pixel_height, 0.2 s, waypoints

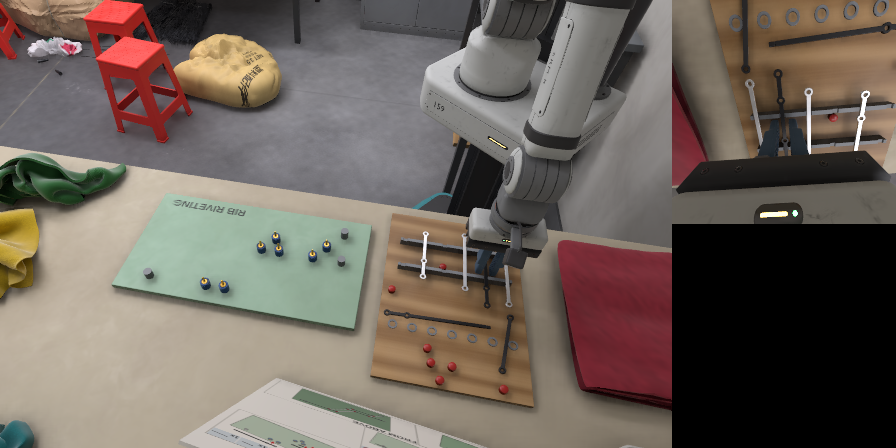R 277 620 415, 0 100 0, -98 0 18, 14. Base. Camera 650, 2 77 63, 100 -2 0

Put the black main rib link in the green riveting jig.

R486266030500500500486 B500500500
